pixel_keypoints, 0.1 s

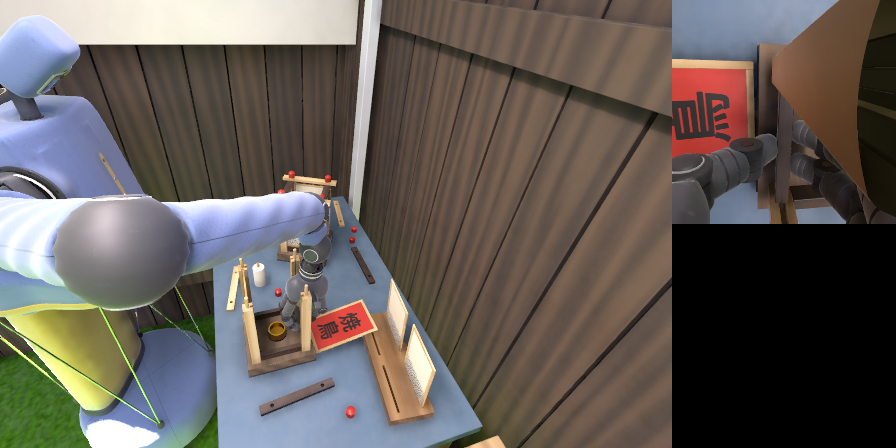R -98 268 933, -19 81 55, -94 1 -34, 7, tips 0 -16 176, 15 14 178, -15 14 178. Base. Camera 1626, 5 -80 -60

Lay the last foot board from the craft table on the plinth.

R470600507468644505461644509t500509497i500493497m500493497 B500500500
